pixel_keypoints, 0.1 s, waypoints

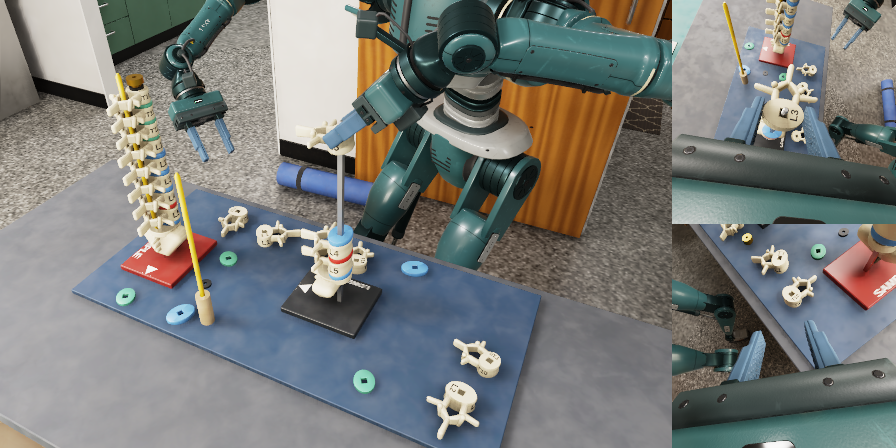R -251 -154 1147, 42 91 -3, -81 36 -47, 48. L 9 -128 733, -64 36 68, 44 -55 71, 47. Base. Camera 701, 0 -79 -61

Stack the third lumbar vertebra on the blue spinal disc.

R359313500395383500366398500 L566358558514403546496432558 B500500500
